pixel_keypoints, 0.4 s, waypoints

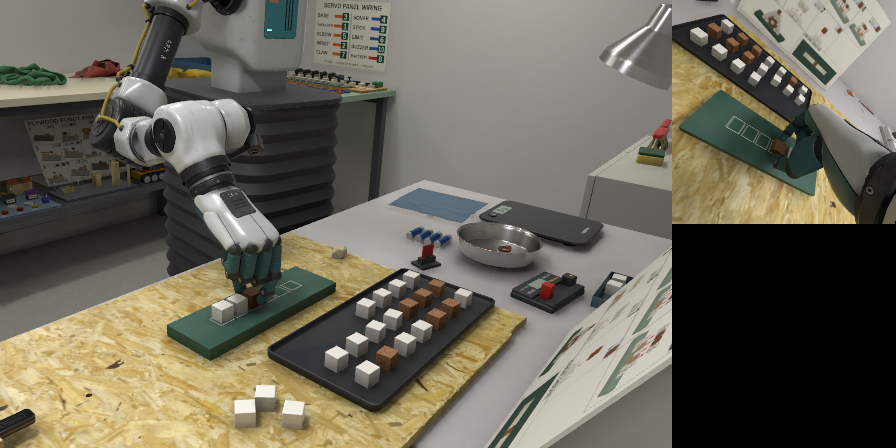R -111 87 744, -6 94 35, 79 26 -55, 14, tips 16 26 124, 16 65 126, 7 45 62, -10 43 56, -22 42 51. Base. Camera 399, 6 -94 -35

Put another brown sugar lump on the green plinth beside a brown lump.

R454430481439556484462570480t500500500i499503500m499498511r500498507l500498506 B500500500
